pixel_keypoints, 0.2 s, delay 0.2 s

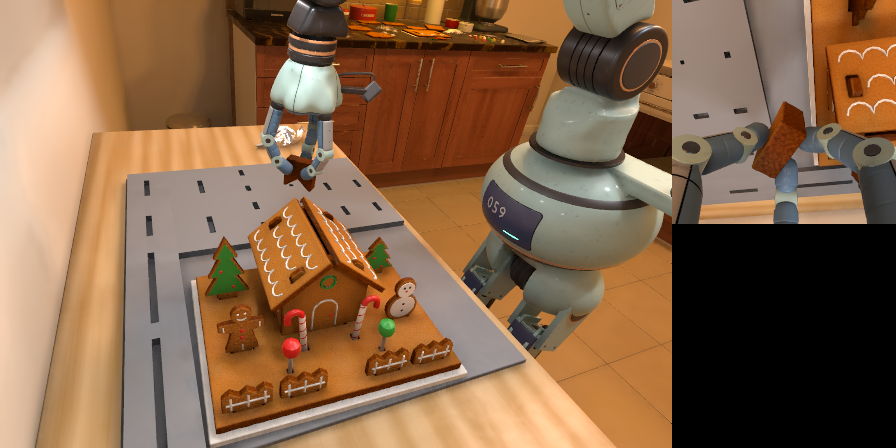R -53 -87 613, -14 81 56, -29 51 -81, 22, tips 0 -21 147, 15 11 145, -15 11 145. Base. Camera 447, 10 -83 -55

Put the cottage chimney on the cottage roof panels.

R493289318478424334482440349t500508497i496496497m505495497 B500500500
